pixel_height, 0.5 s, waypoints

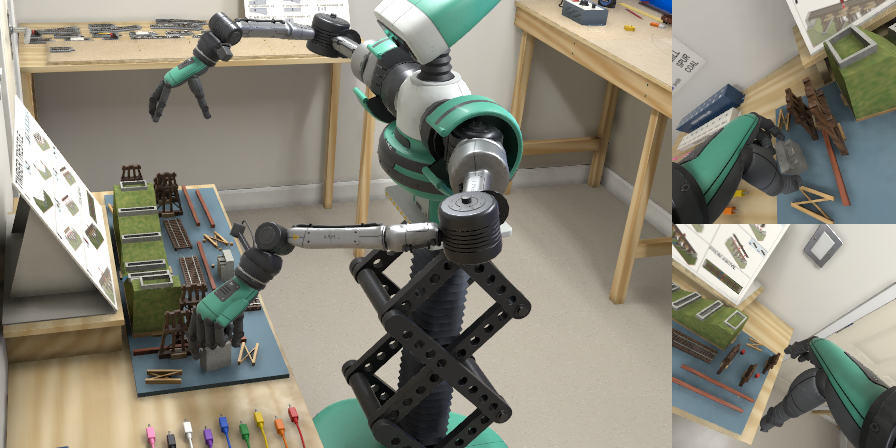R -311 761 1993, 0 100 0, -96 0 -28, 96, tips 15 -12 123, 21 106 124, 4 106 125, -13 107 122, -28 104 102. L -155 931 1326, 0 100 0, 83 0 55, 40, tips 15 -9 125, 15 -84 125, 6 -44 74, -10 -40 66, -21 -39 60. Base. Camera 981, 3 46 89, 100 -6 0

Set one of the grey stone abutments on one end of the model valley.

R180114220t500500500i500500500m500500500r500500500l500500500 L215348045500500500496t500495500i500506500m500500500r500501499l500500500 B500500500
